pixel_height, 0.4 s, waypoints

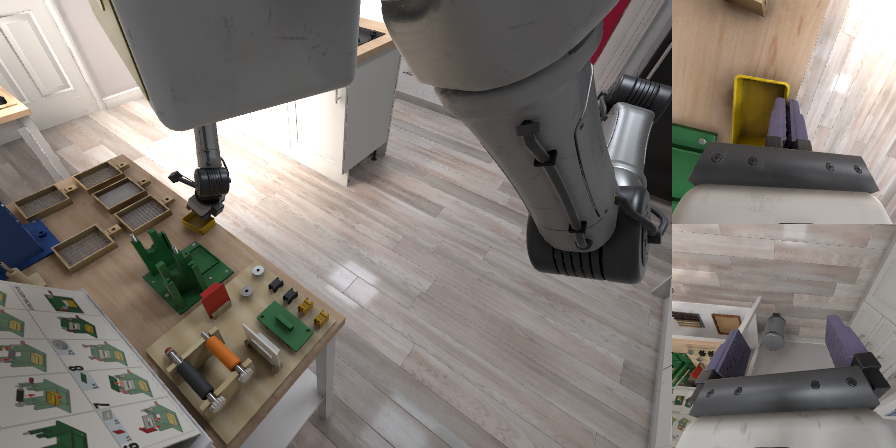R 476 406 518, -2 100 7, 91 4 -41, 94. L -377 698 711, -41 88 24, 50 0 87, 3. Base. Camera 721, 2 72 69, 100 -3 0

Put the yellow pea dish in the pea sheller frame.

R567182314 L202210028500500500499 B500500500
